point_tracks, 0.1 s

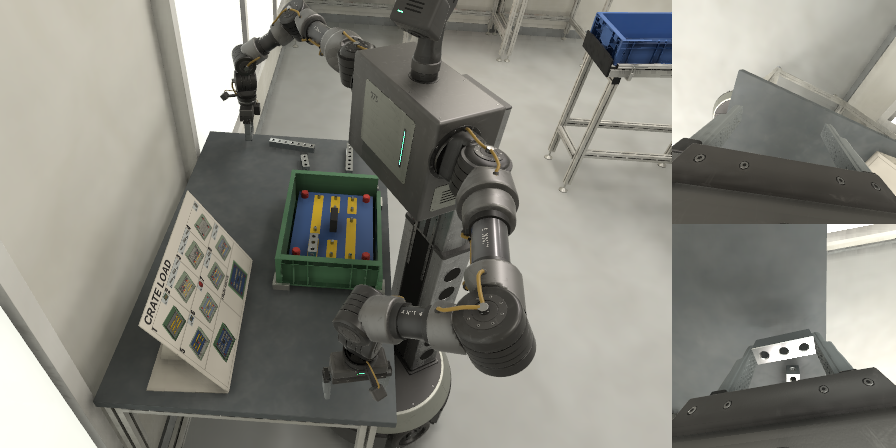R -328 -352 1863, -5 73 68, -3 -68 73, 75. L 40 356 1062, -5 73 68, -99 7 -15, 110. Base. Camera 1096, 5 -73 -68
0: (246.0, 101.5, 1.781)
1: (247.2, 136.9, 1.829)
2: (249.6, 123.3, 1.898)
10: (357.9, 357.9, 0.980)
11: (323.7, 391.7, 1.052)
12: (382.8, 384.3, 1.071)
base: (0.000, 0.000, 0.000)

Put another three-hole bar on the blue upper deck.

0: (245.4, 101.7, 1.777)
1: (246.8, 136.5, 1.828)
2: (248.9, 124.2, 1.890)
10: (358.1, 358.1, 0.979)
11: (323.8, 391.9, 1.052)
12: (383.0, 384.5, 1.071)
